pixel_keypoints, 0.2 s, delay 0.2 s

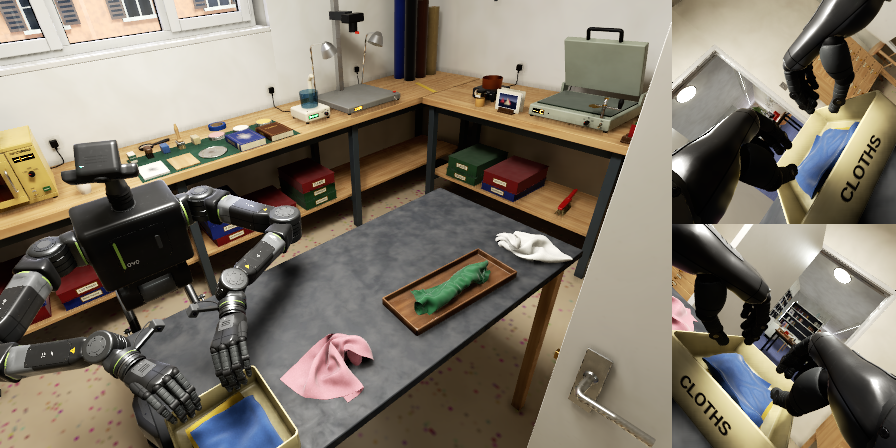R -294 370 806, 61 79 9, 62 -40 -67, 20, tips 15 29 124, 21 64 125, 4 65 126, -13 65 121, -27 67 109. L -216 334 851, 31 95 -9, 8 7 99, 21, tips 15 -29 125, 21 -65 126, 4 -64 126, -12 -65 122, -27 -67 110. Base. Camera 823, -8 -84 -54

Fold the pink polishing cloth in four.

R307689464339755491350756487t500500500i500500500m500500500r500500500l500499500 L382630474399703502393717495t500501500i500501499m500499499r500500500l500500500 B500500500
